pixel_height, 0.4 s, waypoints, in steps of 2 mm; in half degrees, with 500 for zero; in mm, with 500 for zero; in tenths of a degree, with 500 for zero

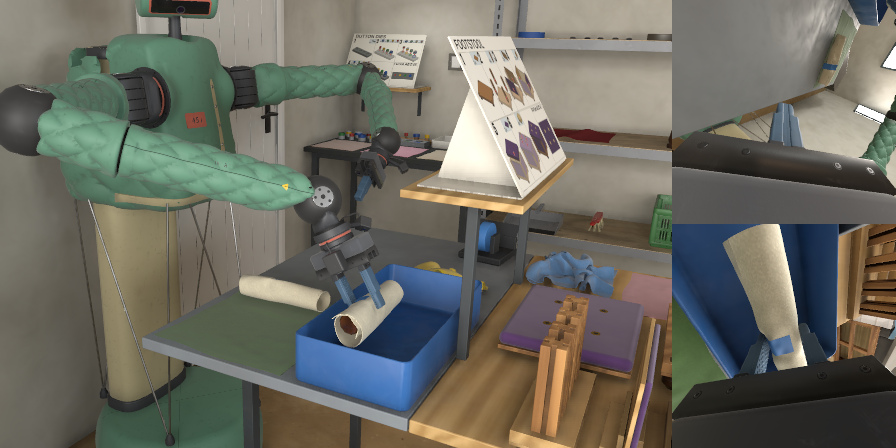R 64 469 1072, 44 87 -24, 77 -50 -40, 41. L 74 445 1781, -39 64 -66, -32 -77 -56, 0. Base. Camera 1385, 1 28 96, 100 -2 0

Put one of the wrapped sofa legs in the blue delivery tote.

R383325441500500500490 L358195470 B500500500
